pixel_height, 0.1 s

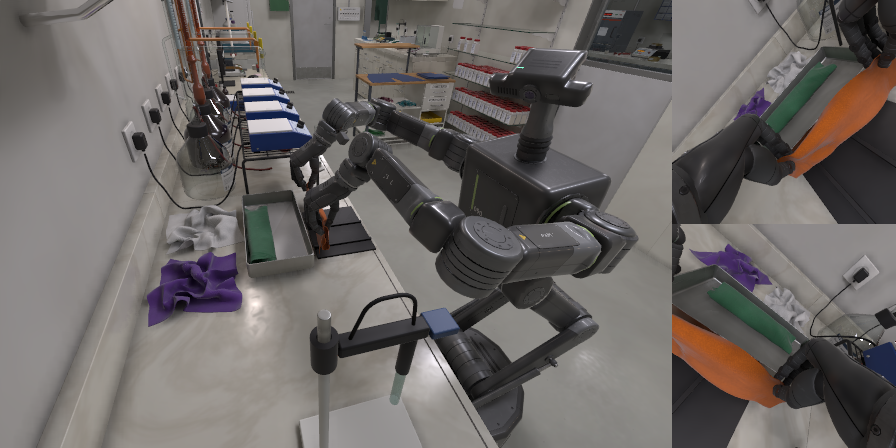R -80 457 847, 1 100 0, -96 1 -27, 1, tips 15 34 125, 21 51 126, 3 50 127, -13 47 122, -27 49 110. L -25 455 645, 1 100 0, 100 -1 -1, 1, tips 15 -34 125, 21 -50 125, 4 -50 126, -12 -47 122, -28 -50 109. Base. Camera 547, 1 57 82, 100 -2 0

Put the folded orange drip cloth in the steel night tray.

R299186084500500500499t501516495i499492497m501494497r500500500l500501500 L314225085500500499499t502486496i499507497m500504498r500500500l500500500 B500500500
